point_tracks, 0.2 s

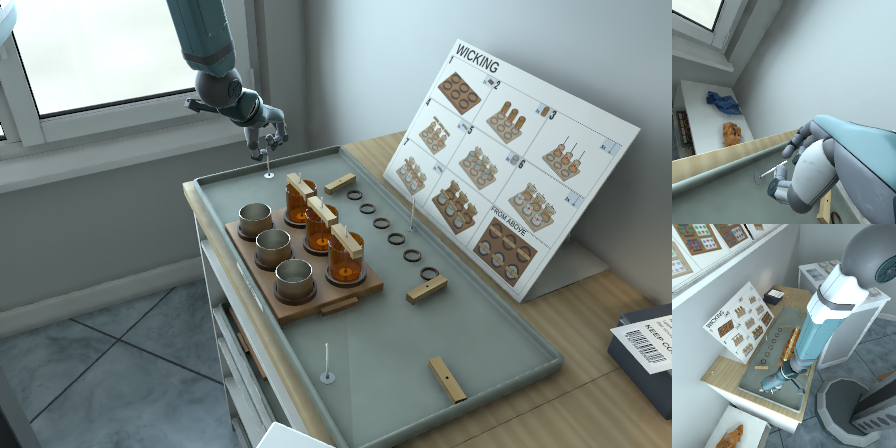R -132 -137 1172, 5 77 64, 55 -55 62, 6, tips 17 32 106, 18 62 108, 6 44 74. Camera 627, 0 -81 -58
0: (261.0, 100.1, 1.096)
1: (264.9, 157.5, 1.164)
2: (272.9, 151.3, 1.180)
3: (0.017, 0.032, 0.106)
4: (0.018, 0.062, 0.108)
5: (0.006, 0.044, 0.074)

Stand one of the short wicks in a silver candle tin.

0: (261.1, 100.0, 1.096)
1: (265.8, 156.7, 1.166)
2: (272.0, 151.9, 1.178)
3: (0.017, 0.036, 0.106)
4: (0.018, 0.057, 0.108)
